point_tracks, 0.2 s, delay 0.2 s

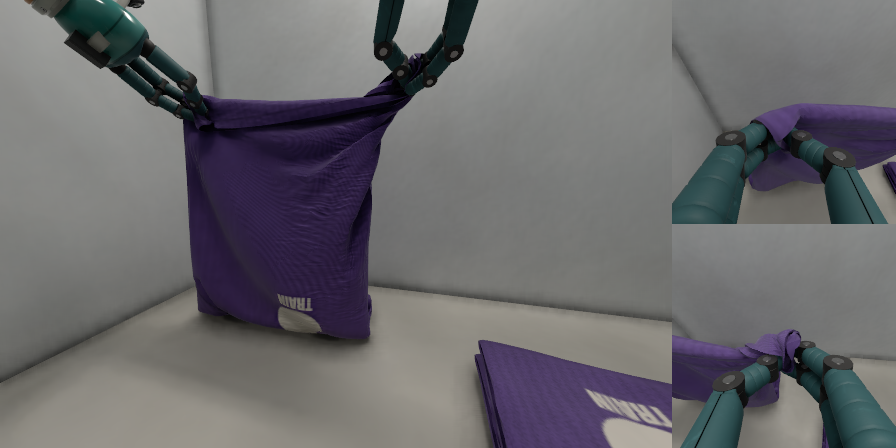R 90 -180 271, 11 30 95, 99 2 -12, 0, tips 0 -3 145, 12 4 147, -12 2 147. L -228 -190 363, 38 33 86, 91 6 -42, 0, tips 0 5 146, 12 -4 148, -12 -6 147. Base. Head 5 10. Camera 293, 0 -98 -17
0: (444.9, -84.6, 0.157)
1: (401.3, 74.9, 0.272)
2: (418.3, 73.8, 0.270)
3: (0.000, -0.003, 0.145)
4: (0.012, 0.004, 0.147)
5: (-0.012, 0.002, 0.147)
10: (98.5, 25.1, 0.259)
11: (198.2, 105.0, 0.359)
12: (190.3, 107.0, 0.367)
13: (0.000, 0.005, 0.146)
14: (0.012, -0.004, 0.148)
15: (-0.012, -0.006, 0.147)
base: (0.000, 0.000, 0.000)
head: (0.088, 0.175)

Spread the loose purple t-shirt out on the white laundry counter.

0: (445.7, -81.9, 0.157)
1: (401.8, 76.8, 0.272)
2: (418.9, 75.8, 0.270)
3: (0.000, 0.028, 0.124)
4: (0.012, -0.022, 0.131)
5: (-0.012, -0.022, 0.131)
10: (97.5, 25.9, 0.258)
11: (197.8, 105.9, 0.358)
12: (189.9, 107.9, 0.366)
13: (0.000, -0.029, 0.123)
14: (0.012, 0.023, 0.131)
15: (-0.012, 0.020, 0.132)
head: (0.088, 0.173)
